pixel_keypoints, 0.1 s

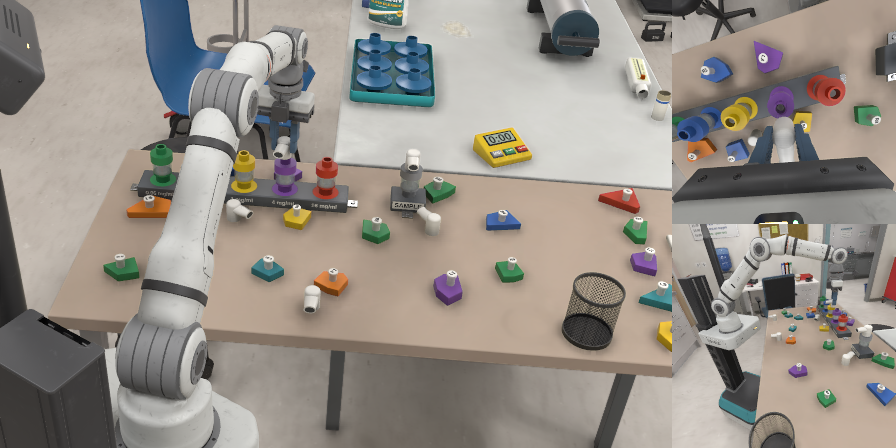R -108 -165 1868, -5 81 58, 97 18 -17, 29. Base. Camera 1109, 5 -81 -58

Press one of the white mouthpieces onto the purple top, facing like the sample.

R450300511441375508457378512 B500500500
